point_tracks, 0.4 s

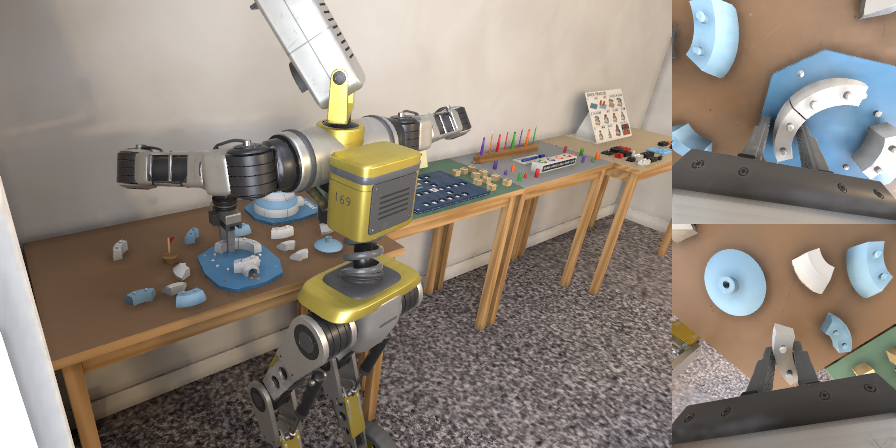R 67 -9 1479, -6 90 44, -15 -44 88, 25. L -318 61 1379, -5 89 45, 58 39 -71, 37. Base. Camera 701, 5 -90 -44
0: (359.2, 184.5, 1.427)
1: (357.6, 223.4, 1.459)
2: (354.8, 217.1, 1.500)
10: (224.3, 206.5, 1.326)
11: (230.5, 248.0, 1.359)
12: (222.3, 239.7, 1.400)
base: (0.000, 0.000, 0.000)

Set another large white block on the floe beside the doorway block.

0: (324.9, 182.9, 1.386)
1: (327.3, 222.1, 1.425)
2: (319.7, 217.3, 1.453)
10: (222.6, 195.7, 1.312)
11: (228.9, 237.9, 1.345)
12: (220.6, 229.8, 1.385)
